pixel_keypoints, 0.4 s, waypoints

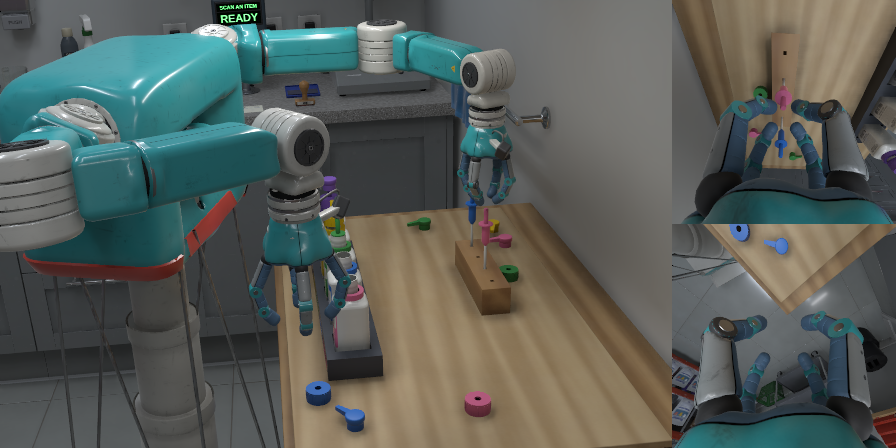R -40 106 1032, 5 92 38, 15 37 -92, 53, tips 0 -33 123, 33 0 123, 0 33 123, -33 0 123. L 257 -50 1475, 5 92 38, -60 33 -73, 26, tips 0 20 123, 19 0 123, 0 -20 123, -19 0 123. Base. Camera 730, -5 -92 -38

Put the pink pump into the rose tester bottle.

R458492500462609502469652498t500500500i500500500m500500500r500500500 L649374505641481505654467505t500500500i501500500m500500500r500500500
